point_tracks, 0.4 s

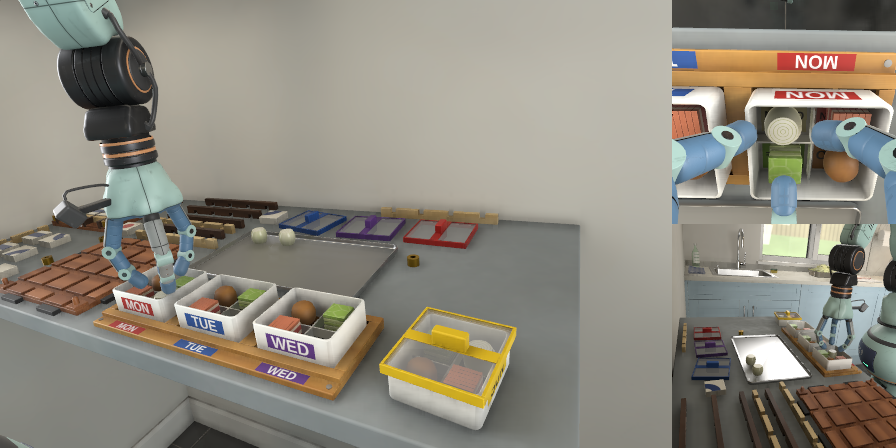R -228 67 555, 11 94 33, -54 -22 81, 40, tips 0 -29 147, 25 15 146, -23 14 146. Base. Camera 1146, -11 -93 -34
0: (138.3, 185.9, 0.516)
1: (166.8, 281.8, 0.530)
2: (157.5, 266.9, 0.580)
3: (0.000, -0.029, 0.147)
4: (0.025, 0.015, 0.146)
5: (-0.023, 0.014, 0.146)
base: (0.000, 0.000, 0.000)

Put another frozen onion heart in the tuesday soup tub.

0: (140.7, 184.9, 0.515)
1: (174.2, 279.6, 0.530)
2: (164.6, 266.1, 0.580)
4: (0.025, 0.014, 0.147)
5: (-0.024, 0.015, 0.147)
